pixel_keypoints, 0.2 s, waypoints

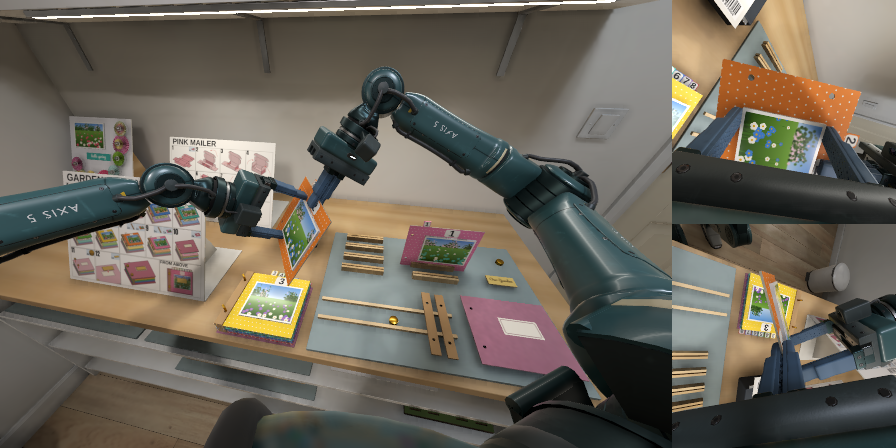R -39 -42 423, -53 77 34, -78 -29 -56, 1. L -99 -18 470, 71 18 68, 53 -77 -35, 94. Base. Camera 513, 0 -80 -61

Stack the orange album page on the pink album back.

R514381500488471517468459481 L394464502464455506441514498 B500500500
